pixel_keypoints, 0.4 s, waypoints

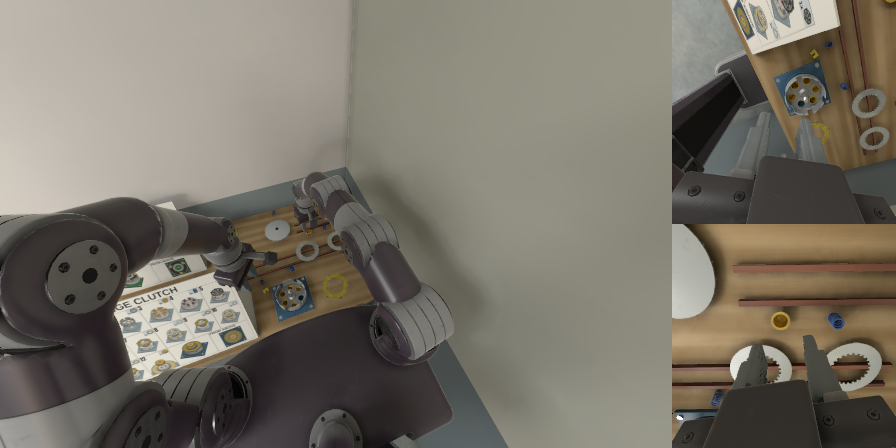R -112 8 1006, 0 58 82, 86 -41 29, 40. L -229 148 625, 0 58 82, 21 -80 56, 29. Base. Camera 1757, 0 -57 -82

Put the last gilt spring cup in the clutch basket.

R470486549466515545479506545 L397552499 B500500500
